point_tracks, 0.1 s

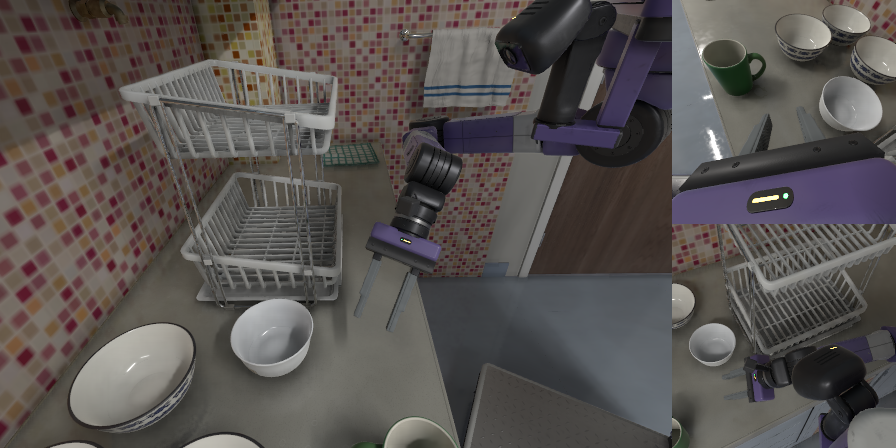R 64 149 519, -38 92 -9, -92 -36 16, 44. Camera 531, -4 -84 -54
0: (401.2, 246.5, 0.529)
1: (393.2, 323.5, 0.513)
2: (356.2, 307.4, 0.524)

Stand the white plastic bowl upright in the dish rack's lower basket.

0: (391.2, 250.1, 0.530)
1: (380.9, 326.8, 0.514)
2: (344.7, 309.5, 0.527)
